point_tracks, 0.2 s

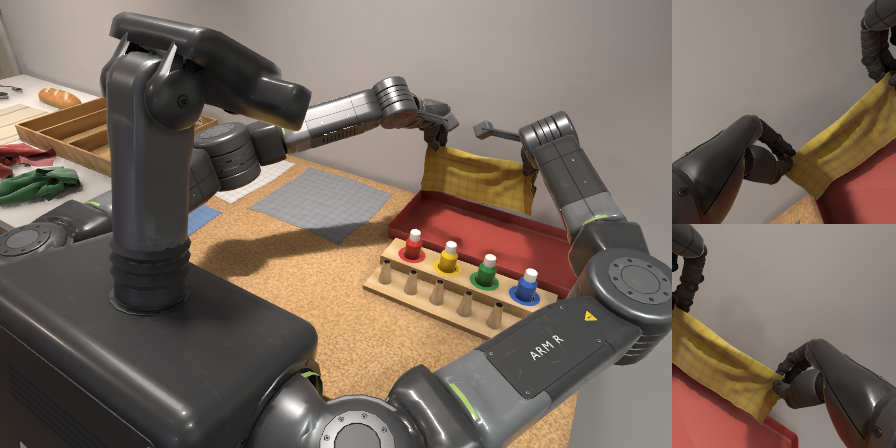R 383 -109 920, 16 54 83, 42 -79 44, 0, tips 20 42 123, 23 56 126, 5 46 125, -10 43 56, -22 42 51. L 218 -172 1005, 23 57 79, -58 73 -36, 0, tips 15 -41 123, 25 -51 126, 6 -54 124, -10 -43 56, -22 -41 51. Base. Camera 1380, 3 -83 -56
0: (541.9, 124.1, 0.821)
1: (527.9, 171.5, 0.915)
2: (530.3, 164.0, 0.924)
3: (0.020, 0.042, 0.123)
4: (0.023, 0.056, 0.126)
5: (0.005, 0.046, 0.125)
6: (-0.010, 0.043, 0.056)
7: (-0.022, 0.042, 0.051)
10: (432.4, 99.7, 0.911)
11: (433.6, 146.2, 1.001)
12: (438.3, 140.0, 1.009)
13: (0.015, -0.041, 0.123)
14: (0.025, -0.051, 0.126)
15: (0.006, -0.054, 0.124)
16: (-0.010, -0.043, 0.056)
17: (-0.022, -0.041, 0.051)
base: (0.000, 0.000, 0.000)

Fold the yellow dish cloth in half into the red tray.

0: (552.7, 130.0, 0.821)
1: (537.8, 176.2, 0.916)
2: (540.1, 168.6, 0.925)
3: (0.017, 0.050, 0.120)
4: (0.022, 0.049, 0.123)
5: (0.005, 0.041, 0.122)
6: (-0.011, 0.043, 0.056)
7: (-0.021, 0.041, 0.051)
10: (441.9, 104.4, 0.910)
11: (443.0, 150.0, 1.002)
12: (447.5, 143.7, 1.009)
13: (0.016, -0.051, 0.119)
14: (0.021, -0.040, 0.122)
15: (0.005, -0.049, 0.122)
17: (-0.021, -0.041, 0.051)
